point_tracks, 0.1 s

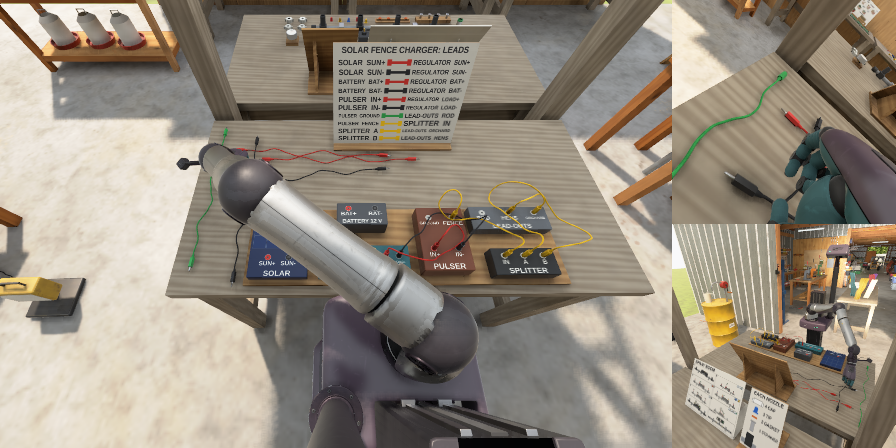R -332 -165 936, 0 47 88, -11 -88 47, 13, tips 17 27 106, 17 67 108, 6 43 74, -10 40 66, -21 39 59. Base. Head 0 62. Camera 1642, 0 -47 -88
0: (223.7, 148.8, 0.830)
1: (236.1, 177.9, 0.929)
2: (236.6, 170.0, 0.944)
3: (0.017, 0.027, 0.106)
4: (0.017, 0.067, 0.108)
5: (0.006, 0.043, 0.074)
6: (-0.010, 0.040, 0.066)
7: (-0.021, 0.039, 0.059)
base: (0.000, 0.000, 0.000)
head: (-0.001, 1.081)

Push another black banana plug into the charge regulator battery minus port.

0: (221.1, 156.9, 0.858)
1: (233.4, 184.4, 0.956)
2: (233.9, 176.5, 0.972)
3: (0.017, 0.026, 0.106)
4: (0.017, 0.067, 0.107)
5: (0.006, 0.043, 0.075)
6: (-0.010, 0.040, 0.067)
